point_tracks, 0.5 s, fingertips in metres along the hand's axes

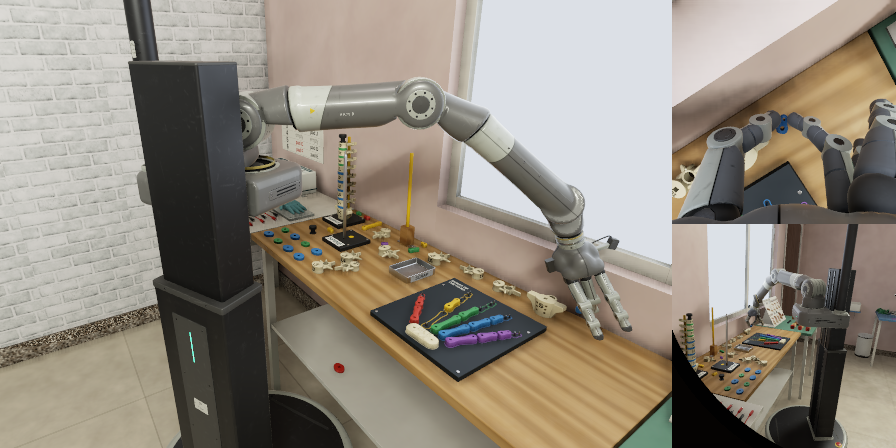R 612 195 1052, 38 86 33, -2 37 -93, 8, tips 0 -16 176, 30 114 166, 0 15 179, -30 114 165. Base. Camera 644, 0 -93 -37
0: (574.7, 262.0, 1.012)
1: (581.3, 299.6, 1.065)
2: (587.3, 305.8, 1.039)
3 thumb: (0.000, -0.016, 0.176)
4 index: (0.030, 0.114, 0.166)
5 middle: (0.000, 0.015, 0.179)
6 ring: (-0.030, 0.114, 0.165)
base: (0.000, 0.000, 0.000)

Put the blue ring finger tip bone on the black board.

0: (533.5, 252.6, 1.003)
1: (537.5, 289.0, 1.066)
2: (543.5, 293.0, 1.049)
3 thumb: (0.000, -0.013, 0.175)
5 middle: (0.000, 0.010, 0.177)
6 ring: (-0.030, 0.114, 0.166)
